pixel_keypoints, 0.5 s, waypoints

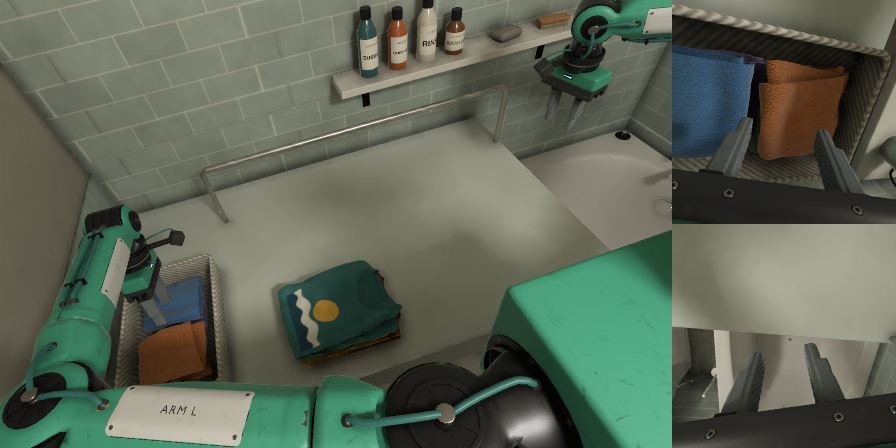R 490 -231 842, 13 65 75, -52 -60 61, 39. L -367 178 815, 20 83 52, 24 48 -85, 59. Base. Camera 820, -13 -66 -74

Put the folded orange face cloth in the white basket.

R740263499733350499710333499 L304564461331644484333602478 B500500500
